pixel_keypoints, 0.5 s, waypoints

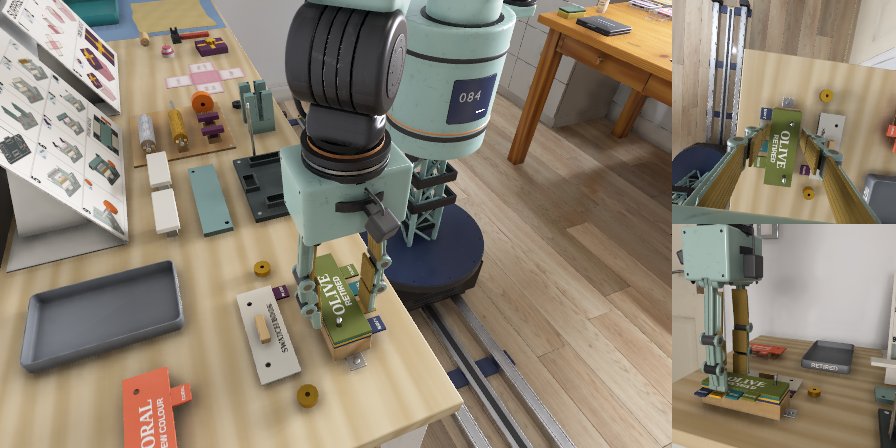R 7 107 601, -1 74 68, -93 24 -28, 66. Camera 552, 1 -74 -68

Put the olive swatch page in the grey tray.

R506521500525602495483623505
